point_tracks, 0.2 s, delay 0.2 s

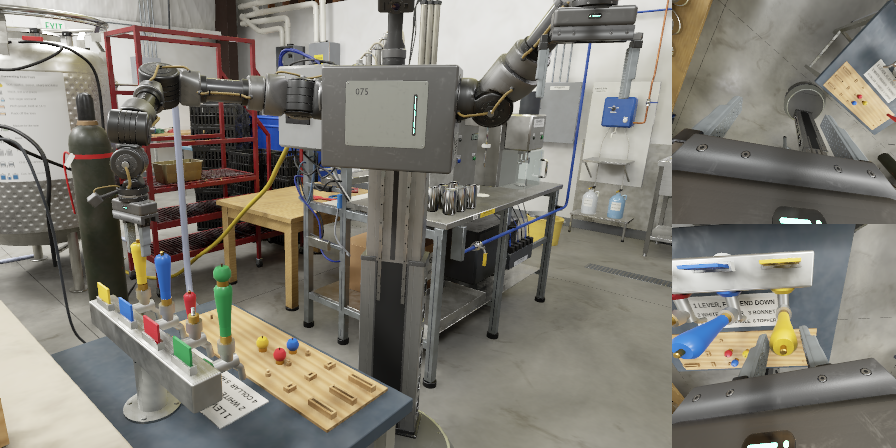R -472 60 1115, -1 96 26, -83 -16 53, 43. L 392 -213 743, -1 97 26, -95 -9 30, 110. Base. Camera 655, 1 -97 -26
0: (132.9, 199.1, 1.083)
1: (146.1, 250.6, 1.098)
2: (130.1, 245.7, 1.132)
10: (592.4, 8.1, 0.712)
11: (536.6, 89.4, 0.763)
12: (626.8, 90.1, 0.724)
base: (0.000, 0.000, 0.000)

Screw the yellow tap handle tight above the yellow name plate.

0: (133.0, 199.0, 1.083)
1: (152.1, 246.6, 1.126)
2: (123.7, 249.6, 1.102)
10: (592.5, 7.9, 0.712)
11: (536.7, 89.2, 0.763)
12: (626.9, 90.0, 0.724)
